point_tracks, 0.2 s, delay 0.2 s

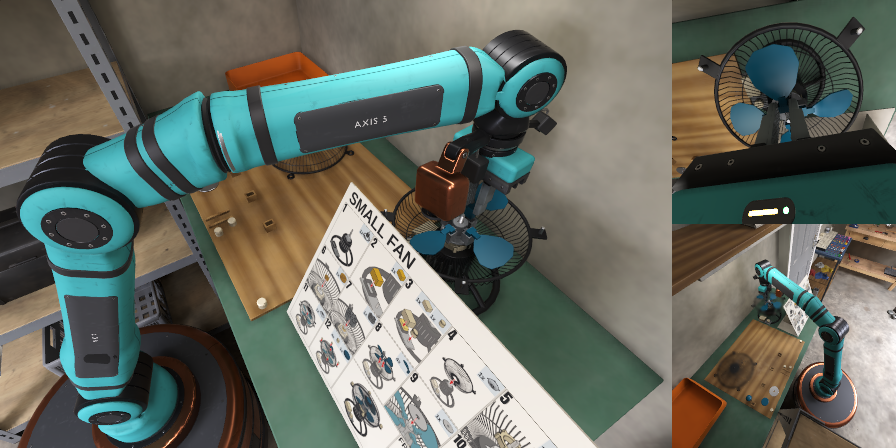R 234 -35 618, 5 66 75, 57 59 -57, 15. Base. Camera 637, -5 -67 -74
0: (492.7, 143.5, 0.528)
1: (465.2, 196.4, 0.628)
2: (481.3, 207.9, 0.608)
base: (0.000, 0.000, 0.000)

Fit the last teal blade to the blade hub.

0: (490.5, 151.0, 0.538)
1: (467.1, 204.3, 0.634)
2: (476.2, 210.9, 0.622)
